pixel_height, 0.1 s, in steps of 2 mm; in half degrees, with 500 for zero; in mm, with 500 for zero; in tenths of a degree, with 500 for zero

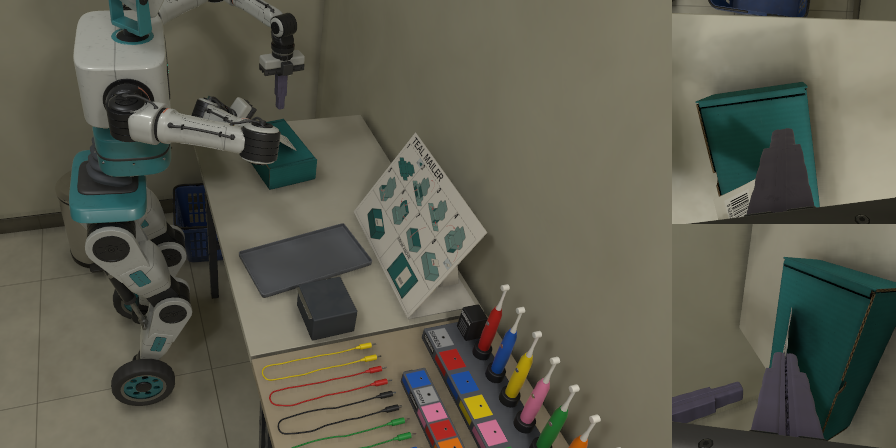R -113 1045 1605, 57 57 59, -52 81 -28, 0. L -81 1034 1754, -1 100 0, 88 1 47, 0. Base. Camera 1997, 6 65 76, 100 -9 0

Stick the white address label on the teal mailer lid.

R264138465502500498501 L286112478500500499501 B500500500
